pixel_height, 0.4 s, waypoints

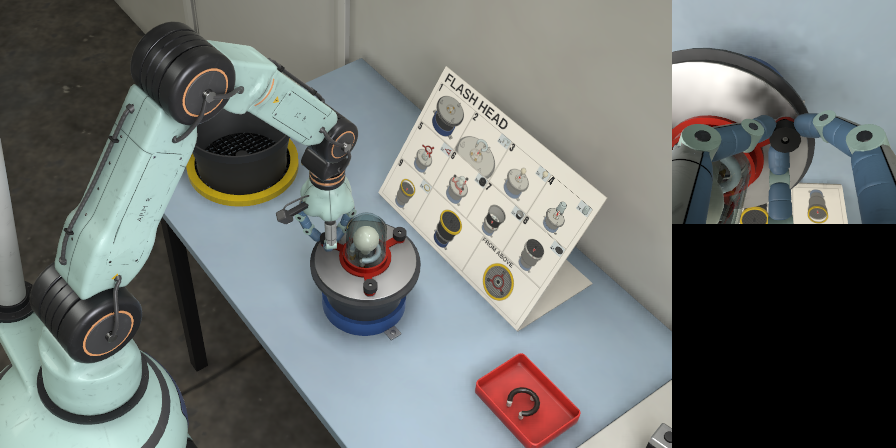R -16 1262 1081, -1 100 -1, -14 1 99, 18, tips 0 -16 145, 16 9 145, -16 4 145. Base. Camera 1408, 0 75 66, 100 0 0

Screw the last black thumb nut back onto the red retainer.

R326237146500501500510t500494500i505503501m496502500 B500500500
